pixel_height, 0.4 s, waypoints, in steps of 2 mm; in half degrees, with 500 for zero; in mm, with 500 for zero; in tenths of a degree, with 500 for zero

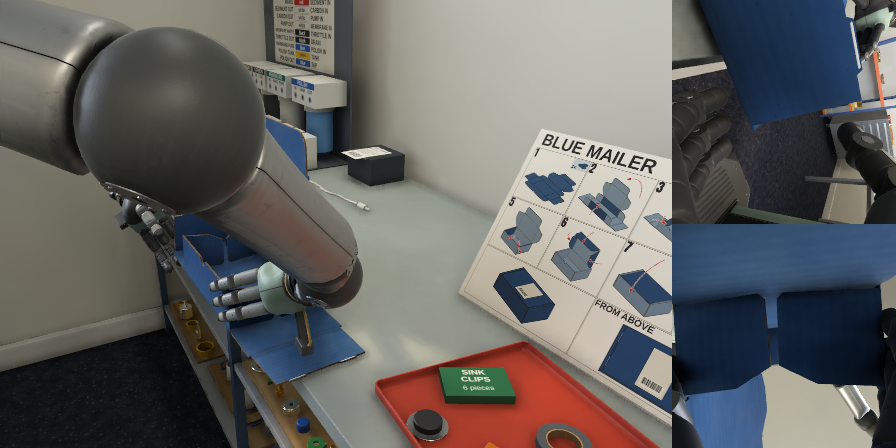R -103 416 736, -41 51 76, -88 0 -47, 126, tips 0 -88 137, 23 76 145, 0 79 144, -23 79 144. L -318 436 939, 61 38 -70, -11 -83 -55, 84, tips 0 52 145, 23 -50 147, 0 -50 147, -23 -51 147. Base. Camera 1265, 0 39 92, 100 0 0

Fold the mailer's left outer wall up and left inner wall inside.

R268288424500500500500t500510505i500490503m500493503r500498500 L171234430507496503501t500500500i500500500m500500500r500500500 B500500500
